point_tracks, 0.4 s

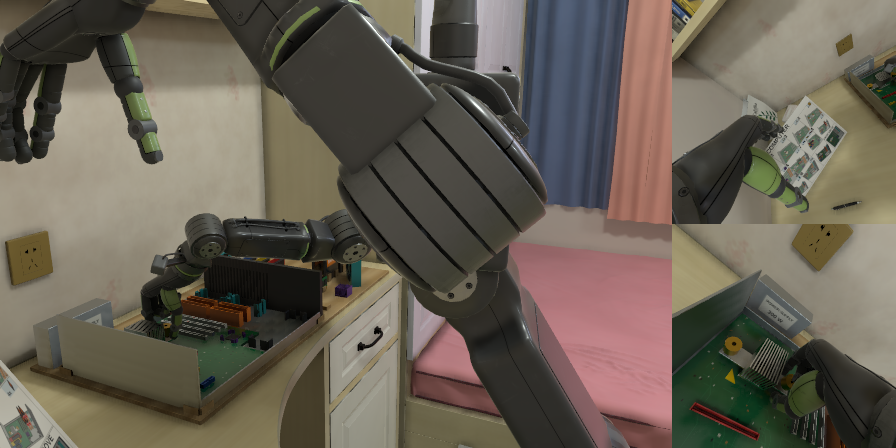R -330 203 1122, 1 97 25, -89 -10 44, 17, tips 15 24 124, 15 69 125, 7 44 74, -10 40 66, -22 39 59. L -209 -65 496, 1 96 27, 96 6 -27, 96, tips 15 12 123, 21 -106 124, 4 -106 125, -13 -107 122, -28 -104 102. Base. Camera 531, -1 -97 -25
0: (157.8, 269.6, 1.093)
1: (170.5, 330.8, 1.114)
2: (155.7, 327.3, 1.131)
3: (0.015, 0.024, 0.124)
4: (0.015, 0.069, 0.125)
5: (0.007, 0.044, 0.074)
6: (-0.010, 0.040, 0.066)
7: (-0.022, 0.039, 0.059)
10: (69.8, -4.3, 0.465)
11: (148.5, 148.6, 0.481)
12: (32.1, 144.9, 0.512)
13: (0.015, 0.012, 0.123)
14: (0.021, -0.106, 0.124)
15: (0.004, -0.106, 0.125)
16: (-0.013, -0.107, 0.122)
17: (-0.028, -0.104, 0.102)
base: (0.000, 0.000, 0.000)

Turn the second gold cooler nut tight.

0: (158.1, 264.6, 1.122)
1: (170.3, 324.3, 1.144)
2: (156.0, 321.0, 1.160)
3: (0.015, 0.025, 0.124)
4: (0.015, 0.069, 0.126)
7: (-0.021, 0.039, 0.059)
10: (73.9, -5.8, 0.468)
11: (151.6, 146.4, 0.484)
12: (35.7, 142.7, 0.515)
